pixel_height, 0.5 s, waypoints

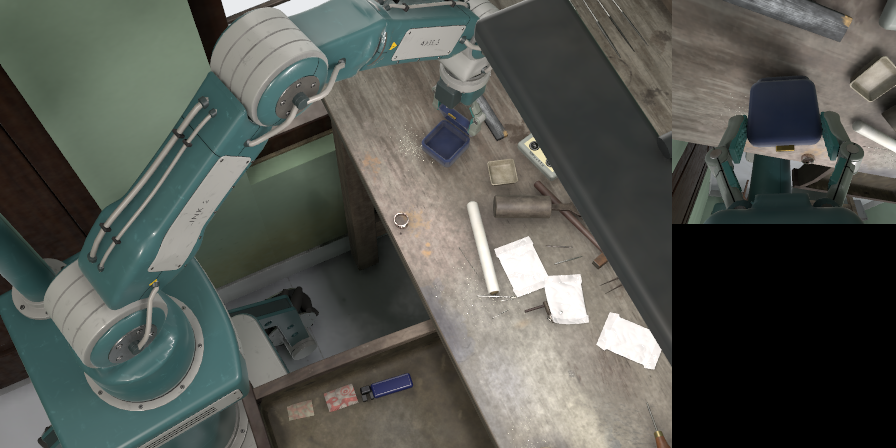R 87 1246 729, -7 99 -9, 72 -1 -69, 56. Camera 1312, -7 91 41, 100 7 0

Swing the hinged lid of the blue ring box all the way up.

R461110065471501528514
